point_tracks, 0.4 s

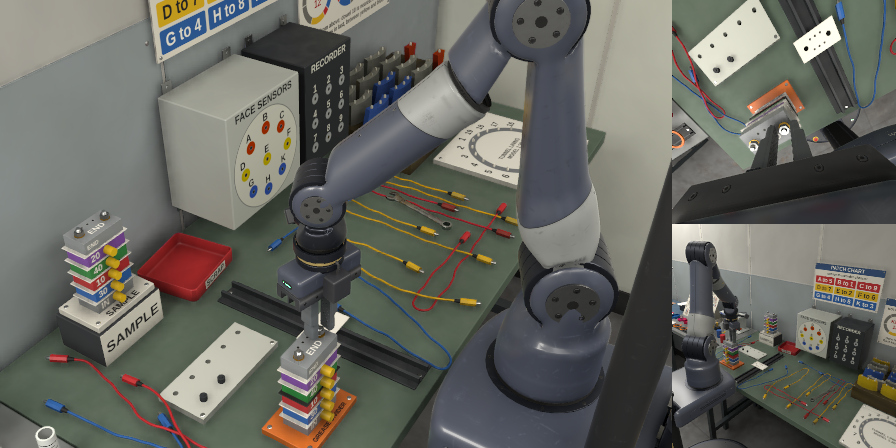R -23 142 1115, -2 81 59, 73 -39 55, 20. Base. Camera 943, 1 -81 -59
0: (318.8, 257.2, 1.044)
1: (307.8, 330.6, 1.104)
2: (328.9, 317.5, 1.126)
base: (0.000, 0.000, 0.000)

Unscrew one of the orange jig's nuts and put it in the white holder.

0: (319.1, 257.8, 1.044)
1: (304.4, 323.0, 1.117)
2: (332.4, 325.3, 1.114)
